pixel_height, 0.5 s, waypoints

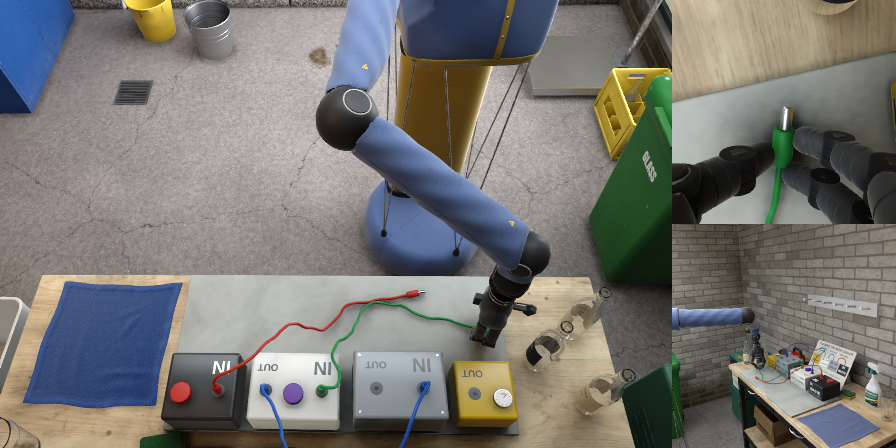R 336 1240 470, -2 100 -4, -29 -5 -96, 9, tips 0 -19 176, 15 16 178, -15 9 178. Base. Camera 1283, -2 85 53, 100 2 0

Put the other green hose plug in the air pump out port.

R481328037500500499516t500494500i500508501m500513501 B500500500
